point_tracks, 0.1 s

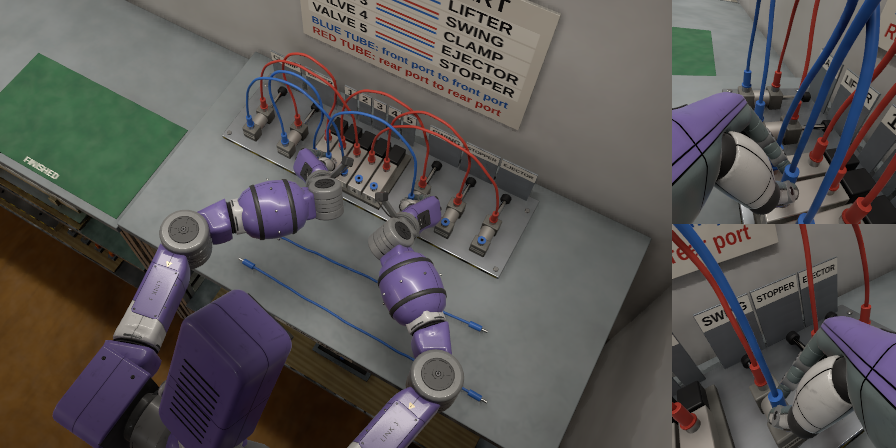R 170 -55 1566, -18 -26 95, 97 -21 13, 2, tips 13 34 124, 16 58 126, 7 45 63, -10 43 56. L -20 -153 1619, 42 -20 89, 83 48 -28, 2, tips 13 -35 124, 16 -58 126, 6 -45 63, -10 -43 55. Base. Camera 1482, -3 -44 -90
0: (427.9, 211.5, 1.452)
1: (406.5, 199.3, 1.564)
2: (415.9, 197.2, 1.567)
3: (0.013, 0.034, 0.124)
4: (0.016, 0.058, 0.126)
5: (0.007, 0.045, 0.063)
6: (-0.010, 0.043, 0.056)
10: (302.8, 163.3, 1.512)
11: (330.4, 158.9, 1.616)
12: (322.6, 154.6, 1.622)
13: (0.013, -0.035, 0.124)
14: (0.016, -0.058, 0.126)
15: (0.006, -0.045, 0.063)
16: (-0.010, -0.043, 0.055)
base: (0.000, 0.000, 0.000)

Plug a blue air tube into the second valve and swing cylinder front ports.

0: (427.7, 212.2, 1.455)
1: (406.9, 199.8, 1.567)
2: (415.4, 198.0, 1.569)
3: (0.016, 0.047, 0.120)
4: (0.018, 0.046, 0.122)
5: (0.007, 0.045, 0.062)
6: (-0.010, 0.042, 0.056)
10: (303.0, 164.2, 1.516)
11: (330.1, 159.7, 1.620)
12: (323.0, 155.7, 1.625)
13: (0.015, -0.048, 0.120)
14: (0.018, -0.046, 0.122)
